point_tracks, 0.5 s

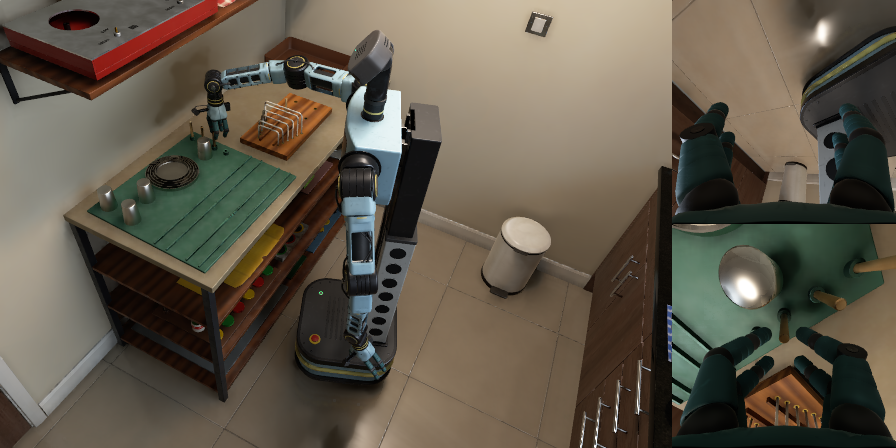R -459 -358 1961, -9 69 72, -47 -67 58, 24, tips 18 -20 131, 19 20 131, -19 20 131, -19 -20 131. L 114 502 1831, 22 66 72, -66 -44 61, 112, tips 19 66 131, 19 -66 131, -19 -66 131, -19 66 131. Base. Camera 2128, 10 -69 -72
0: (215.0, 105.0, 1.874)
1: (219.3, 134.5, 1.948)
2: (215.5, 128.2, 1.973)
3: (0.018, -0.020, 0.131)
4: (0.019, 0.020, 0.131)
5: (-0.019, 0.020, 0.131)
6: (-0.019, -0.020, 0.131)
10: (360.1, 344.6, 1.744)
11: (354.0, 349.8, 1.871)
12: (379.2, 371.7, 1.791)
13: (0.019, 0.066, 0.131)
14: (0.019, -0.066, 0.131)
15: (-0.019, -0.066, 0.131)
16: (-0.019, 0.066, 0.131)
base: (0.000, 0.000, 0.000)

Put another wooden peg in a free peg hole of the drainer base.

0: (215.0, 105.0, 1.875)
1: (218.6, 133.6, 1.952)
2: (216.0, 129.2, 1.970)
3: (0.018, -0.011, 0.131)
4: (0.019, 0.014, 0.131)
5: (-0.019, 0.013, 0.131)
6: (-0.019, -0.013, 0.131)
10: (360.1, 344.7, 1.744)
11: (354.0, 349.8, 1.871)
12: (379.2, 371.8, 1.791)
